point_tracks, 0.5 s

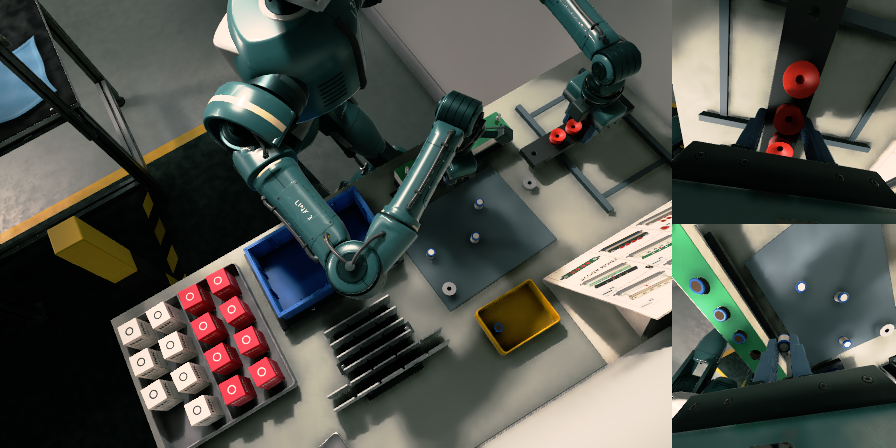R 225 -100 1001, 13 37 92, 25 89 -39, 16. L 514 -204 1067, 13 36 92, 49 79 -38, 48. Base. Camera 1028, -13 -36 -92
0: (453.4, 141.6, 0.890)
1: (445.0, 165.2, 1.008)
2: (451.1, 180.7, 0.994)
10: (597.1, 93.1, 0.957)
11: (587.9, 138.5, 1.055)
12: (566.5, 115.7, 1.080)
base: (0.000, 0.000, 0.000)

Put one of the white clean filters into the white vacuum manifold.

0: (430.6, 121.1, 0.912)
1: (425.9, 149.6, 1.026)
2: (429.0, 157.8, 1.019)
10: (597.1, 92.5, 0.956)
11: (586.4, 136.4, 1.056)
12: (568.1, 116.9, 1.077)
